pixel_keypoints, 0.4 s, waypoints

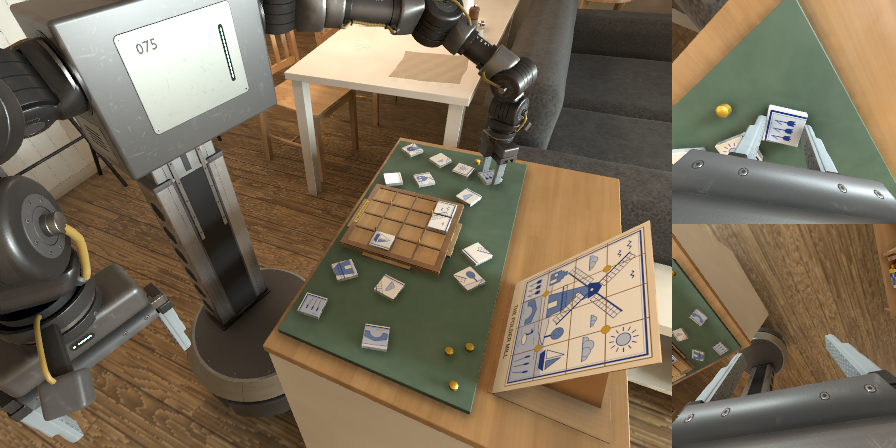R -213 159 390, 7 71 70, -66 56 -50, 110. L 447 -144 1099, 7 71 70, 24 67 -70, 49. Base. Camera 724, -7 -71 -70

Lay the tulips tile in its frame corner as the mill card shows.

R227634500 L655358476652422481639405474 B500500500
